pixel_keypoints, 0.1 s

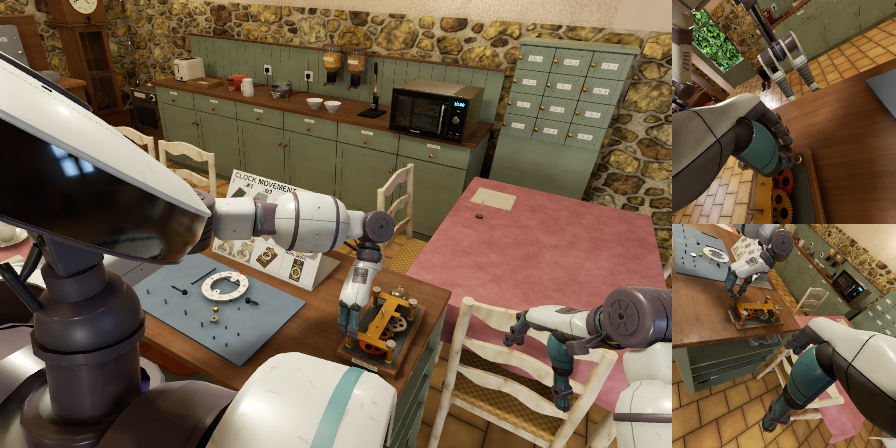R 363 260 744, -3 87 50, -21 -49 84, 119, tips 21 -14 152, 30 130 154, 6 130 155. L 38 254 1031, -4 88 48, 23 -46 86, 12, tips 23 -42 153, 33 -75 154, 8 -75 154. Base. Camera 837, 3 -86 -50

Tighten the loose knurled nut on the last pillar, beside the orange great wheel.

R717638500t500500500i500500500 L517592500516646494513653505t501480494i499509497m500508497 B500500500
